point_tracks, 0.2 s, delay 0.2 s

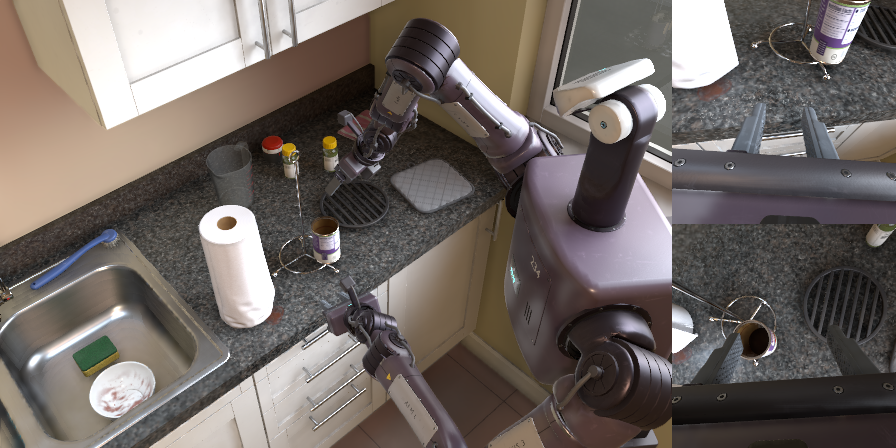R 18 -105 1550, -37 40 84, 64 -54 54, 86. L -4 173 1488, -39 -16 91, 88 -36 32, 36. Camera 1235, -4 -72 -69
0: (364.0, 152.7, 1.449)
1: (328.0, 189.7, 1.521)
2: (357.0, 166.5, 1.579)
10: (356.1, 315.7, 1.379)
11: (344.3, 295.6, 1.497)
12: (322.1, 305.6, 1.479)

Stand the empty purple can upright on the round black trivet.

0: (366.0, 171.8, 1.461)
1: (330.4, 213.5, 1.516)
2: (347.9, 185.1, 1.585)
10: (355.8, 315.5, 1.380)
11: (344.0, 295.4, 1.497)
12: (321.9, 305.3, 1.479)
